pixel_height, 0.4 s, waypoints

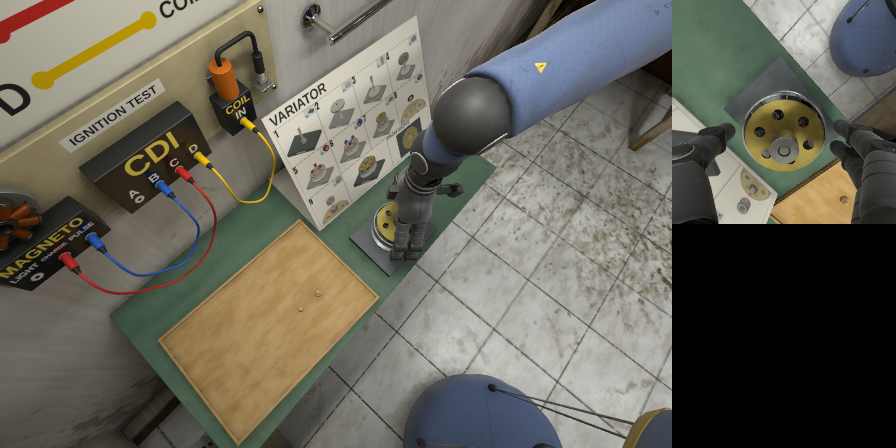R 162 675 292, -1 100 0, 0 0 -100, 128, tips 0 -76 177, 15 74 178, -15 75 178. Base. Camera 750, 3 92 39, 100 -4 0

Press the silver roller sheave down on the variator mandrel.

R398222071500500500501t500500500i500500500m500499500 B500500500
